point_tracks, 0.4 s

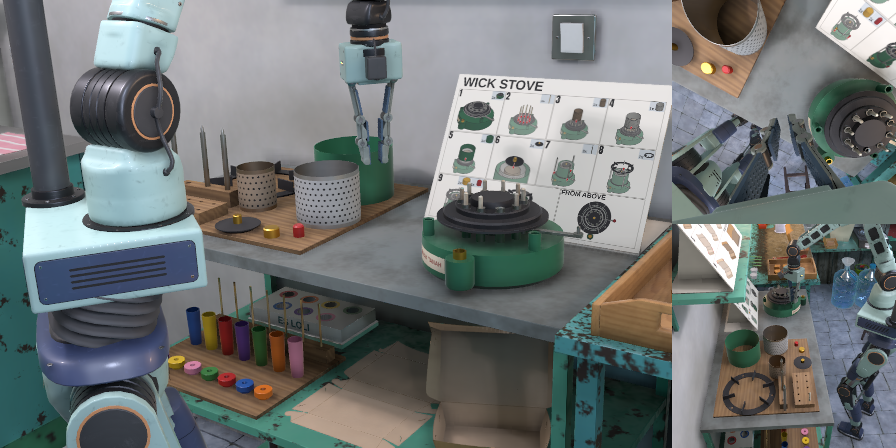R 65 -124 1504, 6 95 31, 98 -11 15, 17. Base. Camera 1408, -5 -95 -31
0: (370.3, 79.2, 1.467)
1: (362.6, 150.8, 1.501)
2: (383.9, 148.8, 1.507)
base: (0.000, 0.000, 0.000)

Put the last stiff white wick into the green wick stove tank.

0: (320.8, 82.5, 1.525)
1: (314.1, 151.4, 1.559)
2: (334.7, 149.5, 1.565)
